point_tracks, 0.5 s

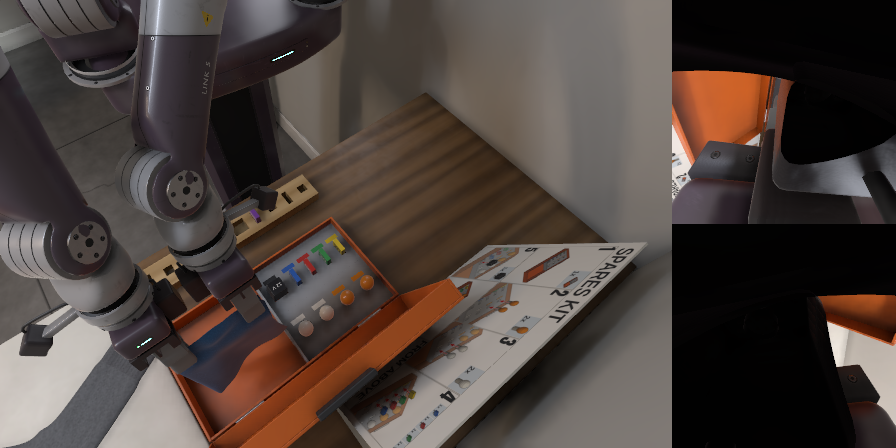R -198 171 499, 21 69 69, 58 48 -66, 3. L -115 112 526, 21 68 70, -59 -48 65, 3. Base. Camera 710, 0 -48 -88
0: (125.7, 305.0, 0.416)
1: (177.4, 350.5, 0.506)
2: (183.0, 363.0, 0.491)
10: (210.3, 250.0, 0.442)
11: (245.5, 301.1, 0.533)
12: (253.2, 311.7, 0.518)
base: (0.000, 0.000, 0.000)

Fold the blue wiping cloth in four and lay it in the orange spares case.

0: (113.4, 314.8, 0.413)
1: (167.8, 360.8, 0.501)
2: (172.8, 374.4, 0.485)
10: (201.0, 259.7, 0.438)
11: (238.7, 311.7, 0.528)
12: (246.1, 323.0, 0.511)
